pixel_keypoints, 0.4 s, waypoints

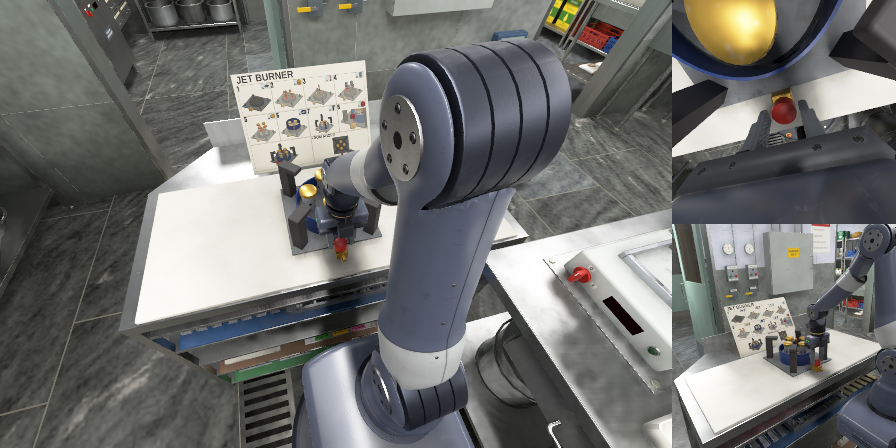R 12 43 701, -1 61 79, 97 -19 15, 42. Base. Head -14 52. Camera 647, 0 -61 -79

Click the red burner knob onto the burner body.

R506441396483504405524492416 B500500500
